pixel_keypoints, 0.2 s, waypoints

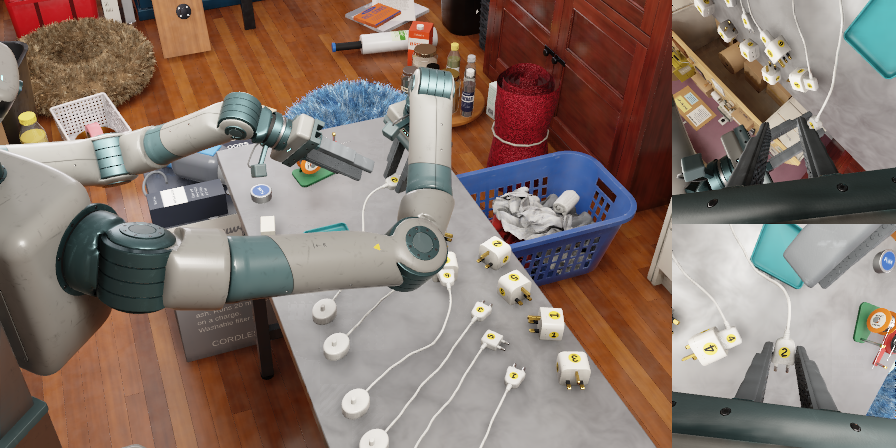R 123 -91 1694, -19 59 78, -54 -73 42, 31. L 49 -106 1598, 87 35 36, -46 27 85, 37. Camera 1151, -2 -76 -65

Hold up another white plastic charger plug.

R582387476560446482555421479 L470381500
